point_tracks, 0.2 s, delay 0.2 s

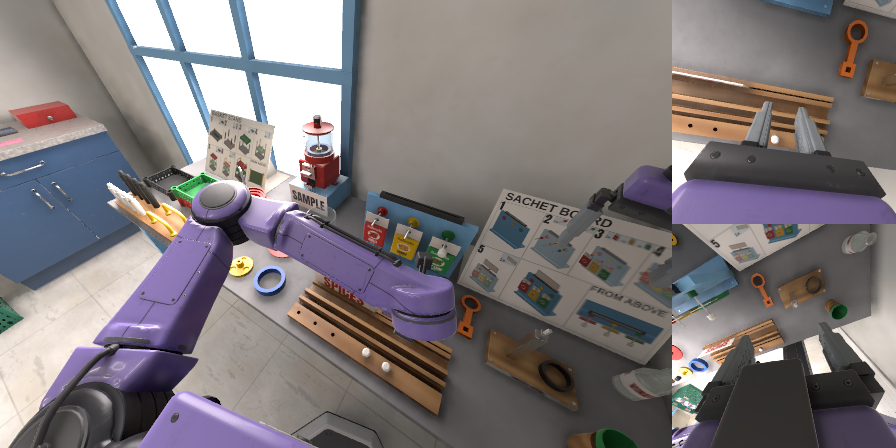R 407 46 332, 0 73 69, 71 48 -51, 94. L 153 198 476, 19 45 87, 85 36 -37, 34. Base. Camera 608, 0 -72 -69
0: (699.7, 185.8, 0.250)
1: (562.1, 234.3, 0.361)
2: (665.7, 277.2, 0.303)
10: (413.1, 310.2, 0.371)
11: (419.4, 322.9, 0.466)
12: (394.8, 309.9, 0.486)
base: (0.000, 0.000, 0.000)

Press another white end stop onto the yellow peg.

0: (699.4, 185.8, 0.250)
1: (562.0, 234.3, 0.362)
2: (665.6, 277.1, 0.303)
10: (403.6, 327.0, 0.401)
11: (401.2, 364.1, 0.463)
12: (377.2, 349.1, 0.483)
